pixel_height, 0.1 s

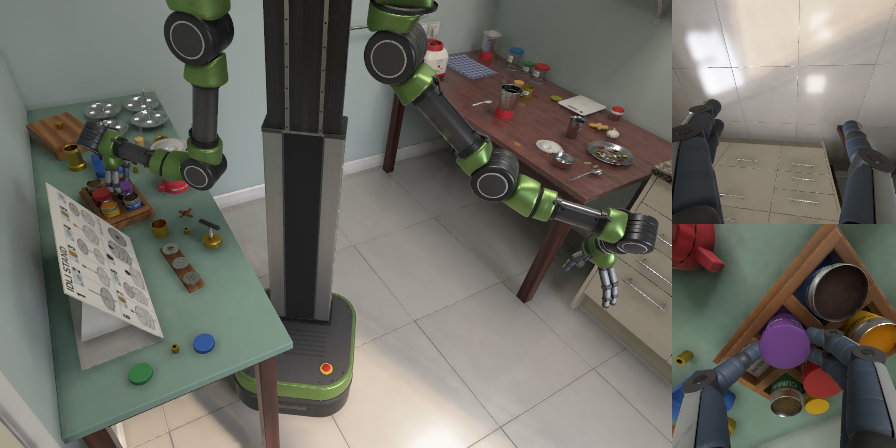R -653 939 1219, -1 100 0, -5 0 -100, 42, tips 0 -30 144, 12 30 146, -12 29 145. L 741 886 820, 13 99 -7, -37 11 92, 126, tips 0 75 145, 12 -74 147, -12 -74 147. Base. Camera 1012, 4 66 75, 100 -6 0

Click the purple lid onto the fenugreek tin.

R120181086501500500485t500525492i500479495m500480494 L586282127 B500500500
